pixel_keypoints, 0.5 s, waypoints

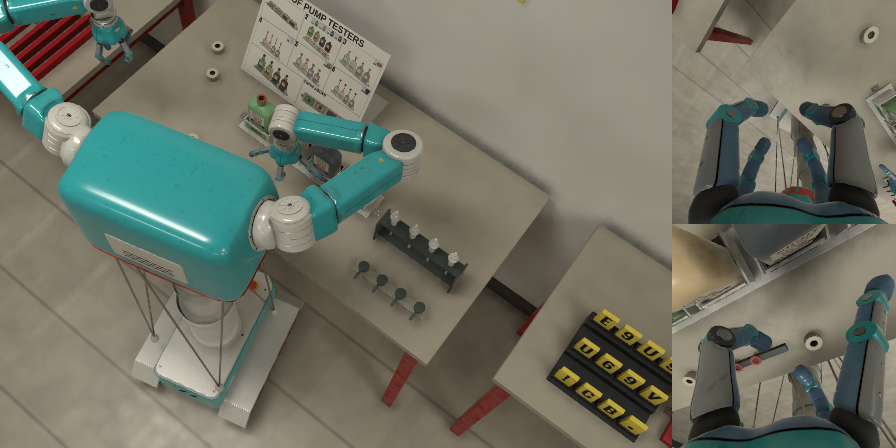R -131 -150 1906, -5 42 91, -31 85 -41, 38, tips 0 -26 112, 94 0 110, 0 25 111, -96 0 108. L -563 -440 1853, -6 43 90, 60 -71 37, 50, tips 0 31 123, 32 0 123, 0 -32 123, -31 0 123. Base. Camera 1796, 4 -42 -91

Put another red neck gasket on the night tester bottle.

R400398543406420540400441542t500501500i503500497m500500500r500500500 L271196500292230501271257499t500500500i500500500m500499500r499500500 B500500500
